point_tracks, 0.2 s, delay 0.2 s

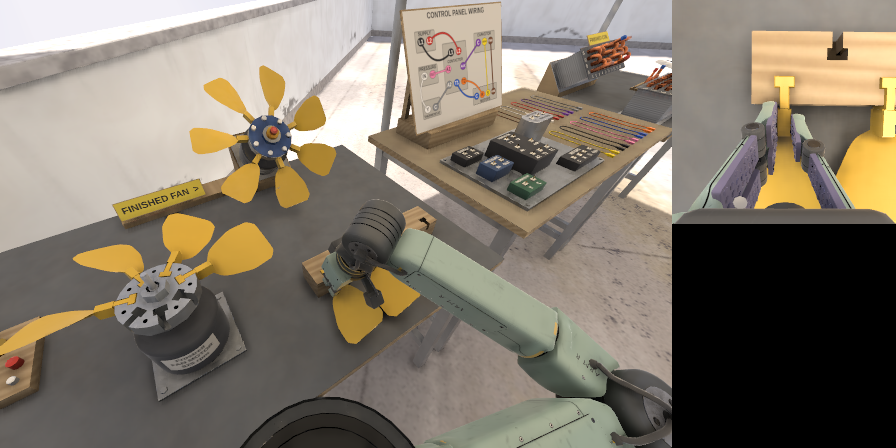R 0 124 581, -21 46 86, 83 -38 40, 13. Base. Camera 558, 0 -73 -69
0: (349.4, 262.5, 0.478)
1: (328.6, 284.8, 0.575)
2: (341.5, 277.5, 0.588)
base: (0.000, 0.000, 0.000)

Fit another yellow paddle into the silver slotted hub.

0: (335.7, 239.0, 0.421)
1: (318.0, 267.7, 0.520)
2: (330.4, 262.1, 0.530)
